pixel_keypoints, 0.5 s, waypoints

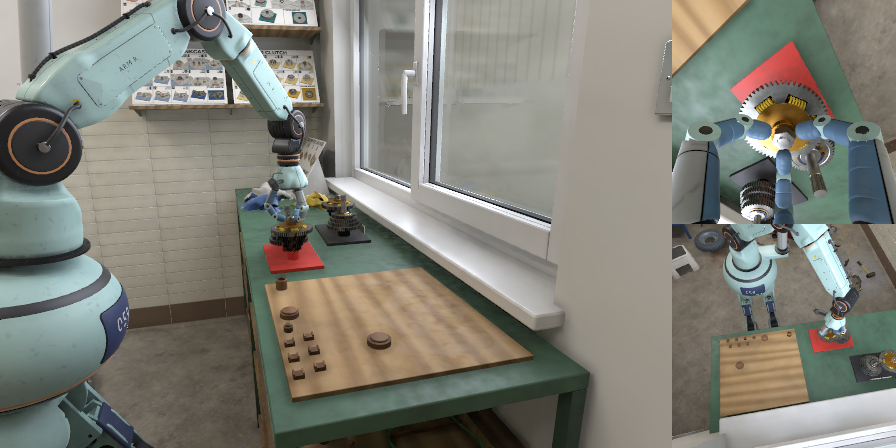R -120 -9 1155, 2 97 26, -64 -19 74, 30, tips 0 -24 132, 20 11 133, -20 11 133. Base. Camera 403, -2 -97 -26

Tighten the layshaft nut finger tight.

R453427500461495506449492494t500502500i498499500m502499500 B500500500
